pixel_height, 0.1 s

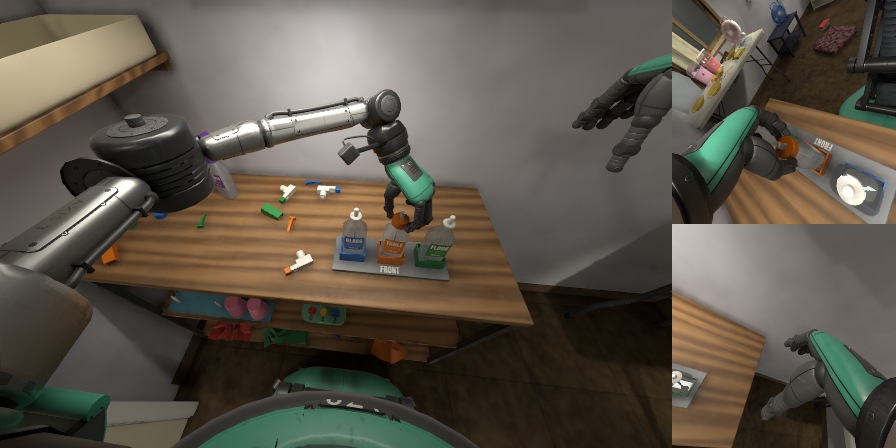R 396 190 310, 0 100 0, 28 0 96, 96, tips 15 -12 123, 21 106 124, 4 106 125, -13 107 122, -28 104 102. L 137 376 312, -1 100 0, -75 0 67, 34, tips 15 -23 125, 23 -71 125, 6 -71 125, -10 -40 65, -21 -39 59. Base. Camera 546, -1 78 62, 100 1 0

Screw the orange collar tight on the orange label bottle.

R599139355t500500500 L400219169500498499483t500494500i500505500m500505500r500500501l500500500 B500500500
